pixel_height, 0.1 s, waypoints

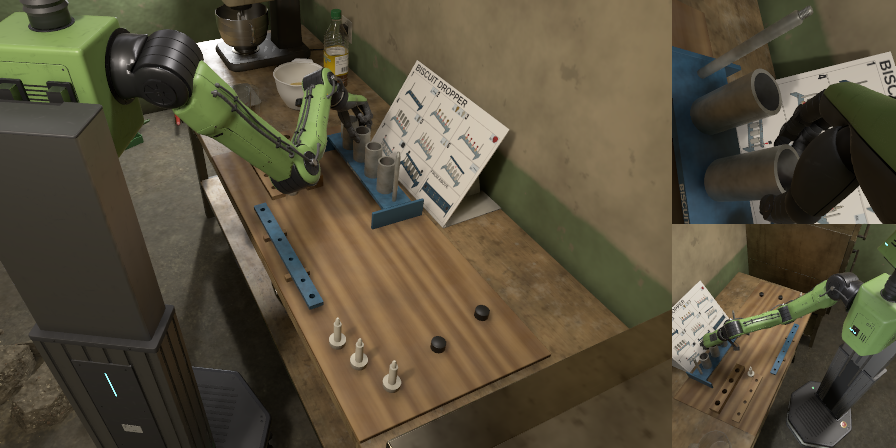R 72 812 1292, 40 90 -16, 43 -3 90, 43, tips 15 19 124, 24 77 126, 6 77 125, -10 40 66. Base. Camera 969, 0 66 75, 100 0 0

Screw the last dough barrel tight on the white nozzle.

R360132156500499500484t500504499i500496500m500498499r500500499 B500500500
